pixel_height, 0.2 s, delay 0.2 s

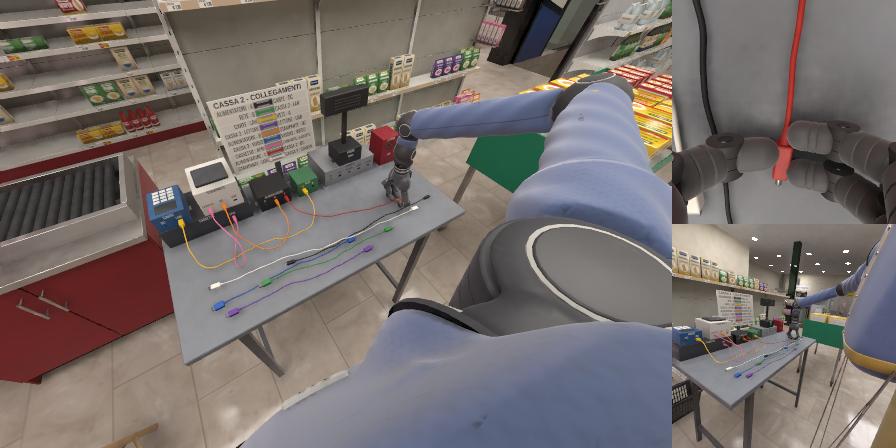R 265 782 787, 7 100 5, -40 -1 92, 5, tips 0 -15 158, 15 11 159, -15 13 160. Base. Head -36 50. Camera 785, 0 77 64, 100 0 0

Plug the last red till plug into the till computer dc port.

R395198017500499500495t500512492i500491495m500489494 B500500500
